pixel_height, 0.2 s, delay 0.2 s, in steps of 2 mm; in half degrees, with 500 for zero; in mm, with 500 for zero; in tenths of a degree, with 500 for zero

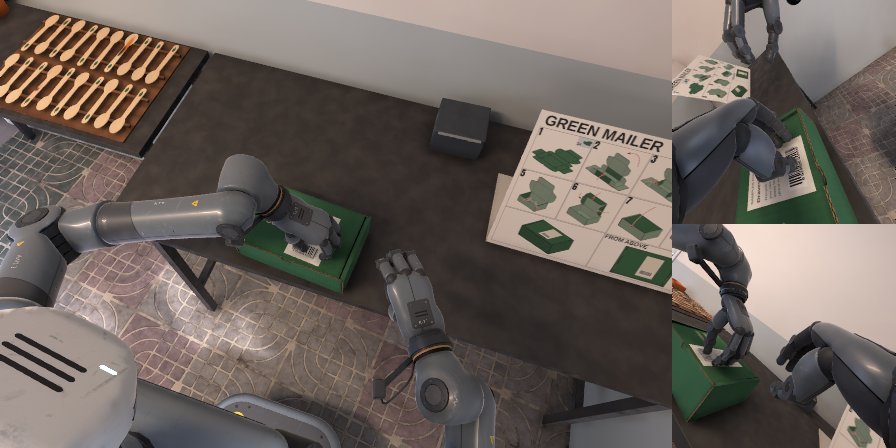R 92 712 278, -16 71 68, -16 -70 70, 25, tips 16 26 124, 25 68 124, 6 68 124, -14 68 121. L -41 789 365, 5 100 4, -97 4 23, 24, tips 16 -27 124, 25 -67 125, 6 -67 125, -14 -68 121. Base. Camera 1659, 0 88 47, 100 0 0

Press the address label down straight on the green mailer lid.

R387275473500500500501t500500500i500500500r500500500 L312246439500500500502t501502501i500500500m500500500r500500500 B500500500
